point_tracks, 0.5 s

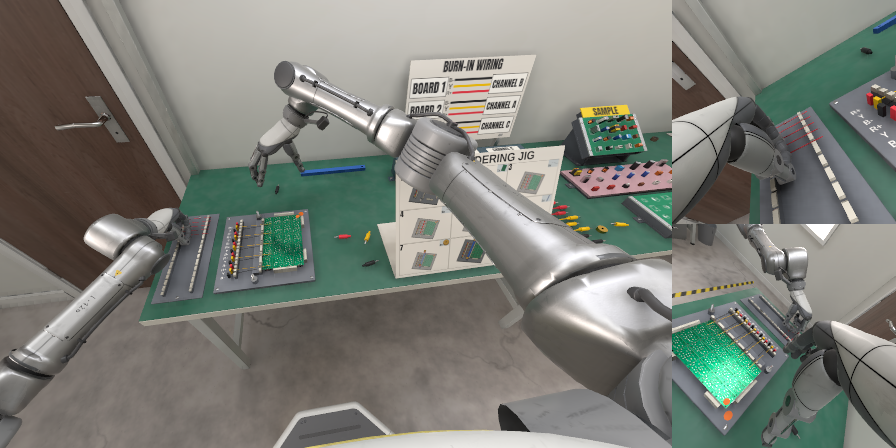R -151 -135 716, 0 67 74, -92 30 -27, 104, tips 9 -10 133, 25 112 135, 7 113 135, -11 113 131. L -430 35 760, 10 50 86, 18 84 -51, 0, tips 19 -46 122, 20 -57 122, 7 -47 77, -11 -44 69. Base. Camera 596, 0 -66 -75
0: (272.4, 133.8, 0.626)
1: (301.5, 168.7, 0.732)
2: (257.8, 179.7, 0.699)
3: (0.009, -0.010, 0.133)
4: (0.025, 0.112, 0.135)
5: (0.007, 0.113, 0.135)
6: (-0.011, 0.113, 0.131)
10: (160.0, 212.9, 0.656)
11: (187.4, 237.8, 0.755)
12: (188.2, 231.9, 0.765)
13: (0.019, -0.046, 0.122)
14: (0.020, -0.057, 0.122)
15: (0.007, -0.047, 0.077)
16: (-0.011, -0.044, 0.069)
base: (0.000, 0.000, 0.000)

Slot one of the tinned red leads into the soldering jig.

0: (272.4, 133.9, 0.626)
1: (301.5, 168.7, 0.732)
2: (257.7, 179.7, 0.699)
10: (175.6, 210.8, 0.620)
11: (201.4, 240.8, 0.710)
12: (202.5, 234.8, 0.722)
13: (0.019, -0.051, 0.120)
14: (0.020, -0.054, 0.121)
15: (0.006, -0.047, 0.077)
16: (-0.010, -0.044, 0.069)
